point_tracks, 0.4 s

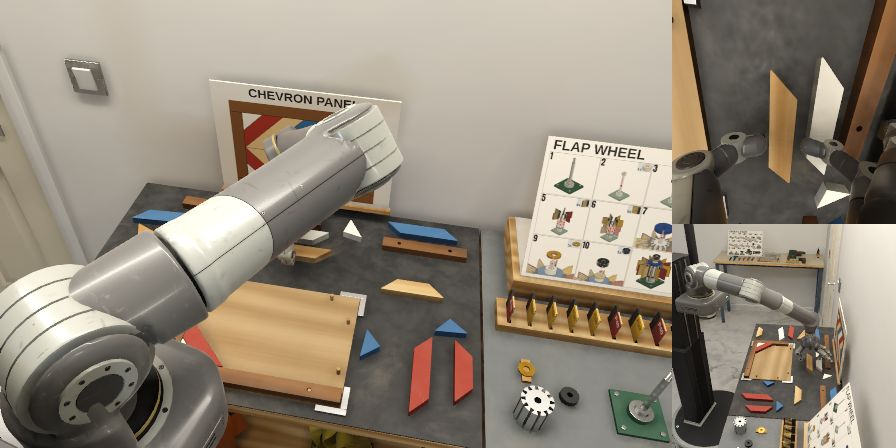R -97 49 1276, -2 68 73, 17 -72 67, 40, tips 0 -33 158, 30 124 157, 0 30 160, -30 125 157. Base. Camera 1794, 3 -73 -69
0: (290.9, 207.8, 1.188)
1: (290.1, 253.9, 1.256)
2: (295.8, 234.7, 1.296)
3: (0.000, -0.033, 0.158)
4: (0.030, 0.124, 0.157)
5: (0.000, 0.030, 0.160)
6: (-0.030, 0.125, 0.157)
base: (0.000, 0.000, 0.000)

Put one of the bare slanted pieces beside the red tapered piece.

0: (291.3, 211.5, 1.194)
1: (290.9, 255.6, 1.265)
2: (295.9, 239.3, 1.299)
3: (0.000, -0.027, 0.158)
4: (0.030, 0.125, 0.156)
5: (0.000, 0.025, 0.160)
